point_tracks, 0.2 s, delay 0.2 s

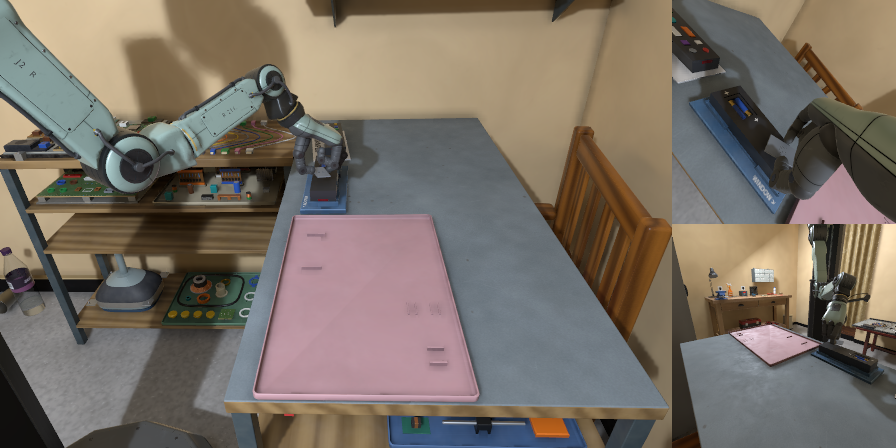R -36 -122 1134, 1 87 50, 96 -15 24, 15, tips 22 33 129, 23 79 131, 8 54 78, -13 51 69. Camera 1359, -3 -85 -52
0: (319.0, 125.4, 1.074)
1: (313.5, 174.0, 1.130)
2: (327.2, 172.3, 1.138)
3: (0.022, 0.033, 0.129)
4: (0.023, 0.079, 0.131)
5: (0.008, 0.054, 0.078)
6: (-0.013, 0.051, 0.069)

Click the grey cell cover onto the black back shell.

0: (319.9, 115.8, 1.135)
1: (319.9, 161.4, 1.197)
2: (327.7, 160.8, 1.196)
3: (0.022, 0.036, 0.127)
4: (0.024, 0.076, 0.129)
5: (0.008, 0.053, 0.079)
6: (-0.013, 0.050, 0.069)
